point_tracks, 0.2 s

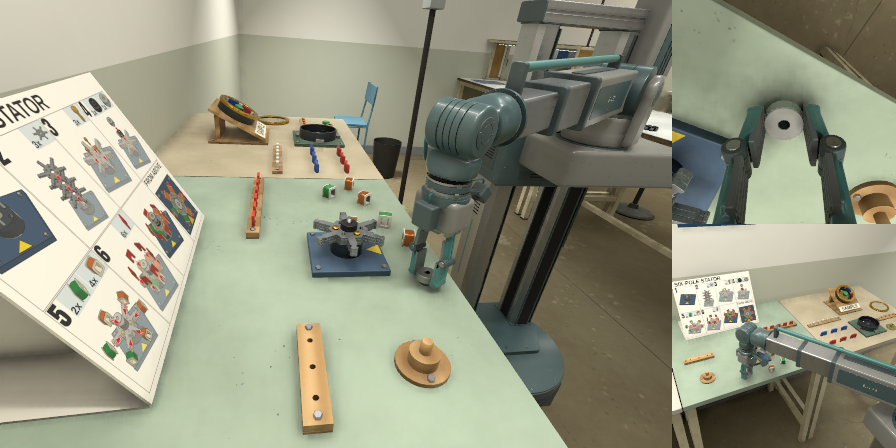R 147 75 588, -8 88 46, 61 41 -67, 31. Camera 1204, 7 -88 -47
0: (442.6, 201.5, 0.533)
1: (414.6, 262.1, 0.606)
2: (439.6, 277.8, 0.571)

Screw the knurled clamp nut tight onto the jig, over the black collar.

0: (443.9, 193.5, 0.527)
1: (422.8, 260.1, 0.589)
2: (432.9, 266.2, 0.576)
